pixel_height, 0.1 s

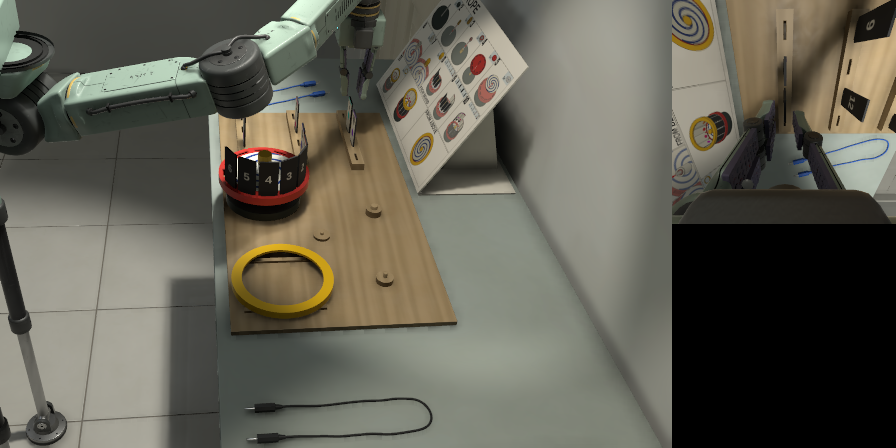R 96 706 1342, 0 100 0, -99 0 -14, 21. Base. Camera 826, 5 61 79, 100 -9 0

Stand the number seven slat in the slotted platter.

R351094102500500500492 B500500500
